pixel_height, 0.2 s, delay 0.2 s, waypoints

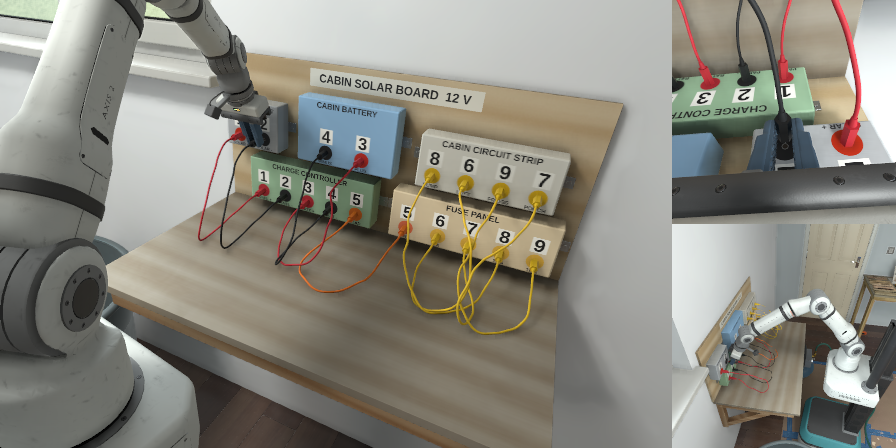R -179 340 1032, 17 91 37, -90 0 43, 15. Camera 547, 3 48 88, 100 -6 0

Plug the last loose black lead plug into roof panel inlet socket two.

R258138207500501500485
